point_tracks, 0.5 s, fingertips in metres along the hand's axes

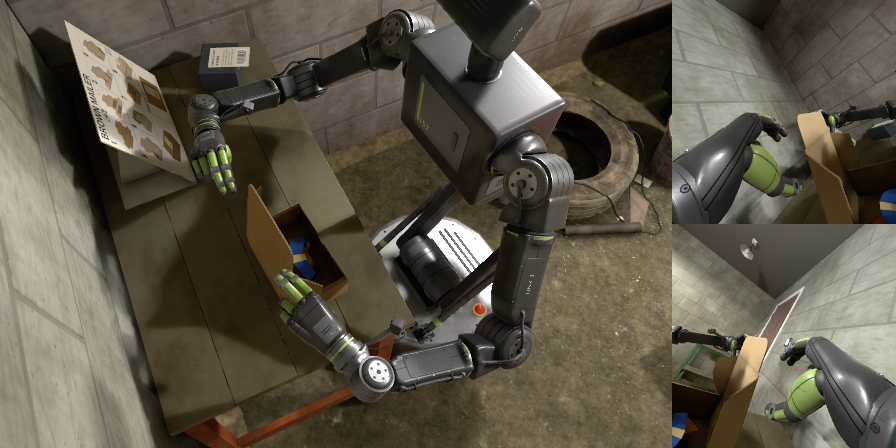R -226 -78 1164, 32 95 2, 4 1 -100, 70, tips 15 4 124, 24 89 125, 6 89 126, -10 40 66, -21 39 59. L -81 128 1048, -56 -34 76, 43 66 61, 69, tips 15 -5 125, 24 -89 125, 6 -89 125, -10 -40 66, -21 -39 59. Base. Camera 1995, -2 -49 -87
0: (210.4, 132.7, 1.161)
1: (231.8, 187.6, 1.209)
2: (225.3, 185.2, 1.119)
3 thumb: (0.015, 0.004, 0.124)
4 index: (0.024, 0.089, 0.125)
5 middle: (0.006, 0.089, 0.126)
6 ring: (-0.010, 0.040, 0.066)
7 little: (-0.021, 0.039, 0.059)
10: (327.1, 319.2, 0.958)
11: (303.5, 303.2, 1.076)
12: (281.1, 275.8, 1.021)
13 thumb: (0.015, -0.005, 0.125)
14 index: (0.024, -0.089, 0.125)
15 middle: (0.006, -0.089, 0.125)
16 ring: (-0.010, -0.040, 0.066)
17 little: (-0.021, -0.039, 0.059)
base: (0.000, 0.000, 0.000)

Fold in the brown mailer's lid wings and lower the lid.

0: (226.9, 124.8, 1.179)
1: (233.0, 183.2, 1.214)
2: (238.9, 175.2, 1.129)
5 middle: (0.006, 0.089, 0.125)
6 ring: (-0.010, 0.040, 0.065)
10: (349.3, 312.5, 0.968)
11: (310.1, 305.3, 1.072)
12: (299.9, 269.8, 1.024)
13 thumb: (0.015, -0.004, 0.125)
16 ring: (-0.010, -0.041, 0.066)
